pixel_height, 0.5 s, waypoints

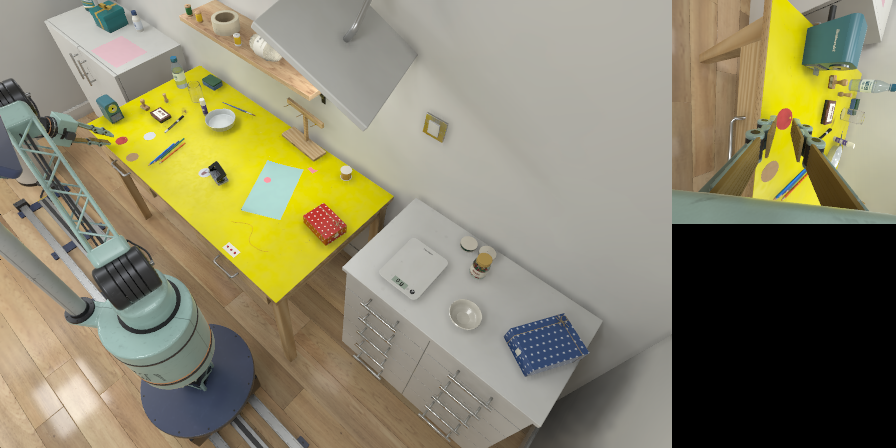R -1052 1391 1489, 48 71 52, 48 -71 52, 30. Base. Camera 1445, 1 81 59, 100 -1 0

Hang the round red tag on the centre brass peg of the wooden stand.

R116131054499500499500 B500500500
